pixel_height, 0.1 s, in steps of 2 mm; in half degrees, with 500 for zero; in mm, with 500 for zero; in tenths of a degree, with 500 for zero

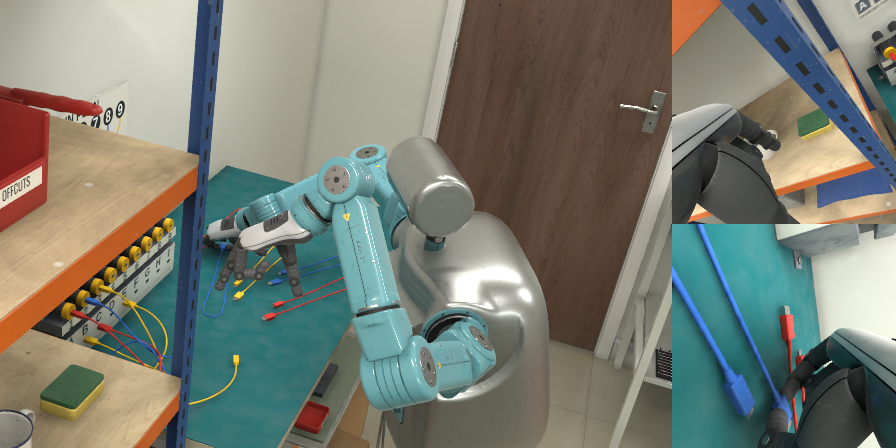R -128 1153 2026, 1 83 55, -100 0 2, 4, tips 18 33 107, 18 59 108, 7 44 63. L -14 728 1176, 0 100 0, 100 0 9, 72, tips 15 12 123, 16 -105 124, 6 -44 74. Base. Camera 1938, 7 46 89, 99 -14 0

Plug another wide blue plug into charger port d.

R223239405500500500496t501512492i502487492m500501498 L258286605500500500501t500500500i500500500m500500500 B500500500
